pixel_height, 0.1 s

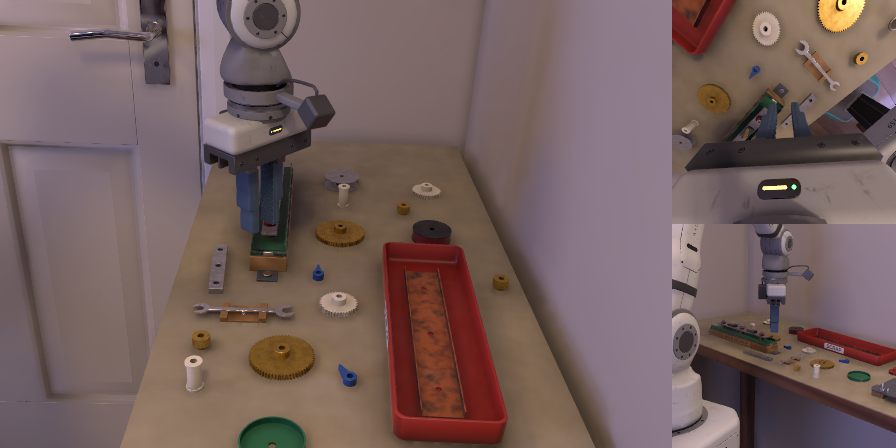R -66 365 705, 1 100 1, -65 1 -76, 20. Base. Camera 444, 2 47 89, 100 -5 0

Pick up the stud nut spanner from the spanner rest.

R249237078500458500501 B500500500
